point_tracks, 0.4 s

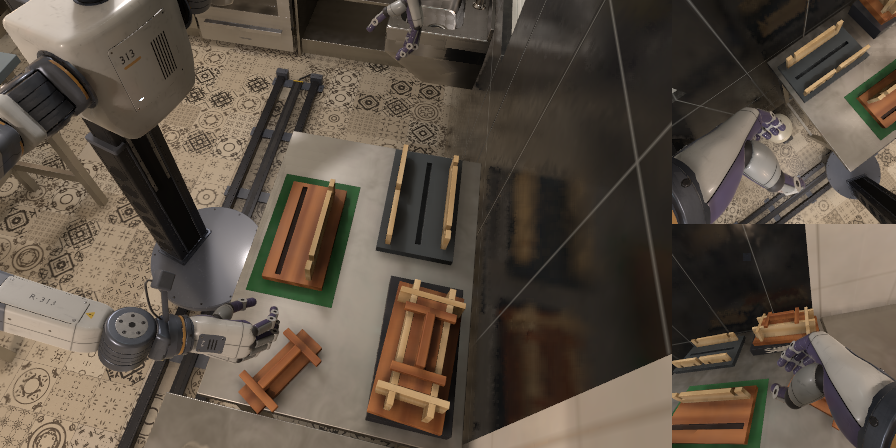R -132 150 789, 37 -23 90, 88 41 -25, 27, tips 15 25 124, 21 68 125, 4 68 125, -12 68 121, -28 70 109. L 123 -445 1092, -61 49 62, -76 -59 -27, 80, tips 15 1 124, 21 -94 125, 4 -95 126, -12 -94 122, -27 -95 107. Base. Camera 945, 1 -53 -85
0: (218.9, 340.2, 0.681)
1: (248.7, 302.1, 0.795)
2: (271.2, 314.4, 0.783)
3: (0.015, 0.025, 0.124)
4: (0.021, 0.068, 0.125)
5: (0.004, 0.068, 0.125)
6: (-0.012, 0.068, 0.121)
7: (-0.028, 0.070, 0.109)
10: (421.3, 0.7, 1.017)
11: (370.2, 25.4, 1.078)
12: (400.2, 54.4, 1.106)
13: (0.015, 0.001, 0.124)
14: (0.021, -0.094, 0.125)
15: (0.004, -0.095, 0.126)
16: (-0.012, -0.094, 0.122)
17: (-0.027, -0.095, 0.107)
base: (0.000, 0.000, 0.000)

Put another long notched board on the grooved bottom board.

0: (219.2, 339.9, 0.681)
1: (248.8, 301.8, 0.795)
2: (271.6, 314.3, 0.783)
3: (0.015, 0.025, 0.125)
10: (421.4, 0.7, 1.017)
11: (370.3, 25.4, 1.078)
12: (400.2, 54.4, 1.106)
15: (0.004, -0.094, 0.125)
16: (-0.012, -0.095, 0.122)
17: (-0.027, -0.096, 0.107)
base: (0.009, -0.033, 0.000)
